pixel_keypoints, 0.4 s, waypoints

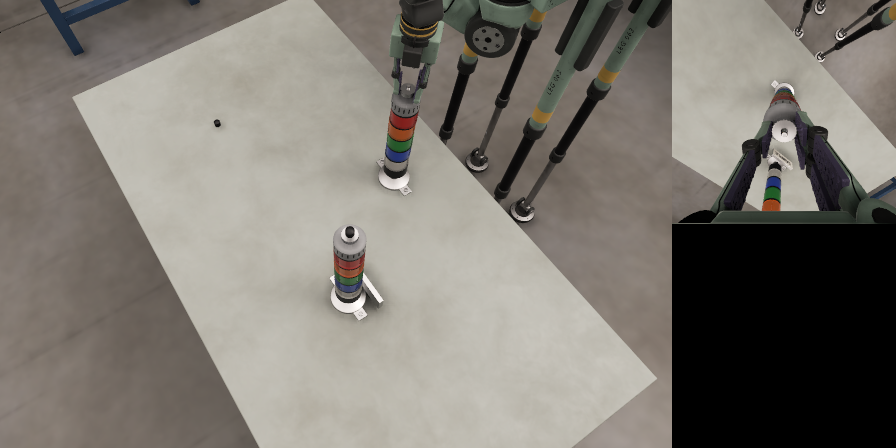R 141 -267 1017, 1 45 89, 97 21 -12, 28. Base. Camera 1117, -1 -45 -89

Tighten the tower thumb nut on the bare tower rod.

R578224500565284505577306494 B500500500
